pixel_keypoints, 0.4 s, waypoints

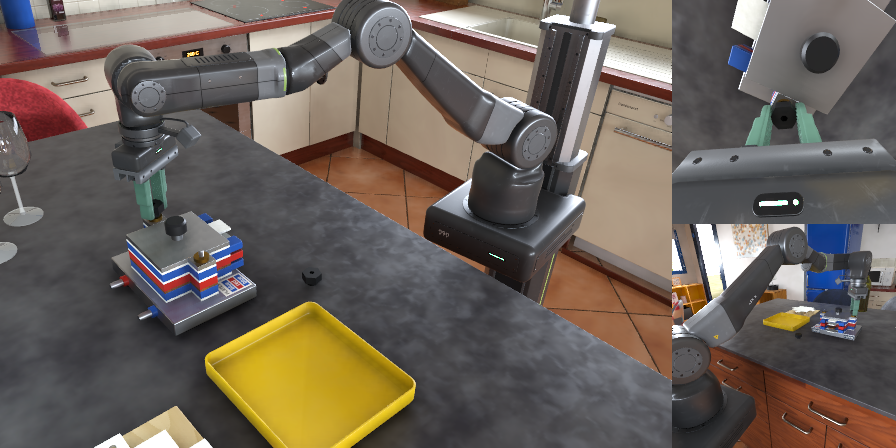R -304 -29 981, -4 85 53, -30 50 -81, 28. Base. Camera 628, 4 -85 -53

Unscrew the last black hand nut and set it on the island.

R308371499317465487317475511 B500500500
